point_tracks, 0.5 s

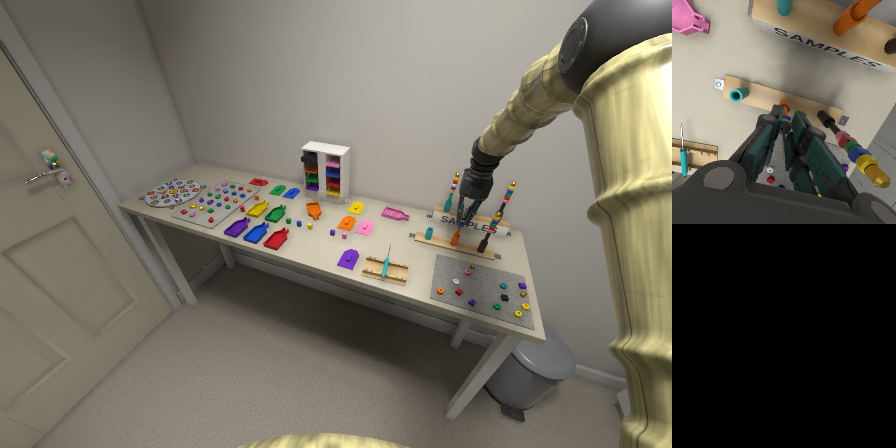R 425 -27 875, 0 79 62, 93 24 -30, 14. Camera 1455, 0 -79 -62
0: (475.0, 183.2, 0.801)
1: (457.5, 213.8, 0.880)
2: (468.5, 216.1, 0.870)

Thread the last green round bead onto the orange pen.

0: (474.3, 185.0, 0.804)
1: (454.8, 214.8, 0.885)
2: (470.3, 218.1, 0.871)
